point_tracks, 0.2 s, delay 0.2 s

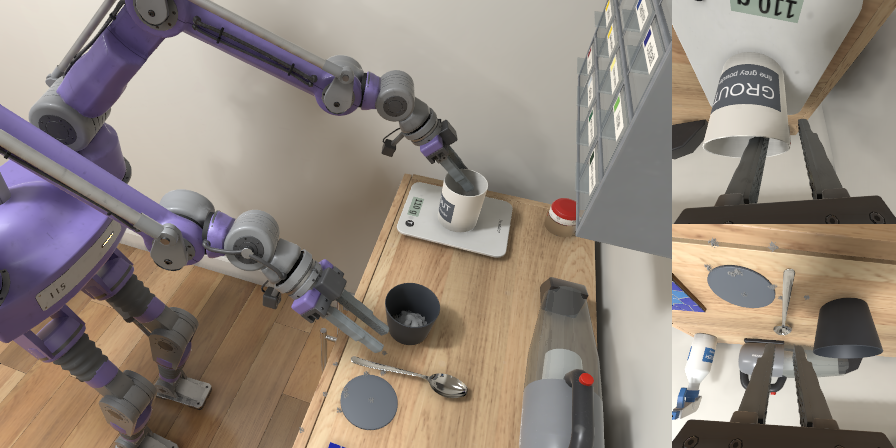R 62 170 738, 75 62 24, 34 -66 67, 21. L 262 -92 985, 66 57 49, 7 -70 72, 33. Camera 1527, 0 -71 -70
0: (316.0, 288.5, 0.709)
1: (372.2, 346.5, 0.724)
2: (379.9, 324.3, 0.751)
10: (431.5, 138.5, 0.927)
11: (463.3, 169.5, 1.004)
12: (466.4, 186.1, 0.966)

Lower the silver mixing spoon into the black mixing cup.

0: (323.6, 299.5, 0.720)
1: (379.0, 356.4, 0.734)
2: (386.3, 334.2, 0.762)
10: (427.8, 128.2, 0.911)
11: (460.5, 160.4, 0.989)
12: (463.4, 176.9, 0.951)
